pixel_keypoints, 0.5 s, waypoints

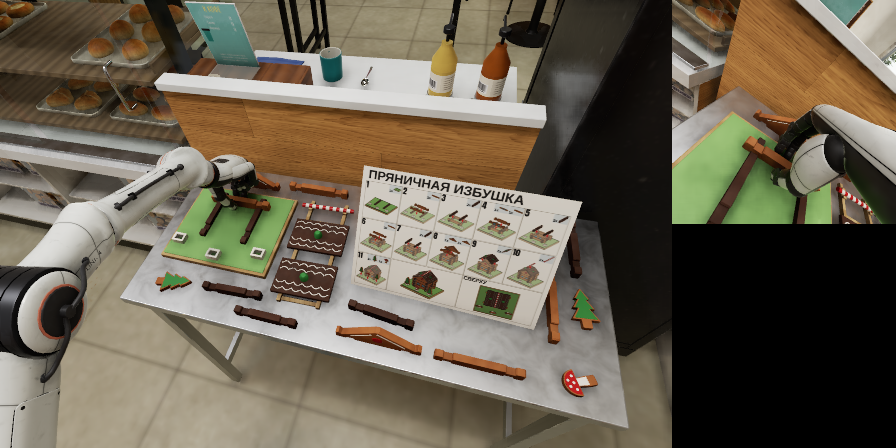R -287 -74 1078, 9 58 81, 26 -80 55, 25, tips 21 43 177, 33 90 178, 9 90 178, -14 57 93, -30 56 84. Base. Camera 837, -9 -60 -80

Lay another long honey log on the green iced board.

R378396451390455453398433459t500500500i500500500m500500500r500500499l501500500
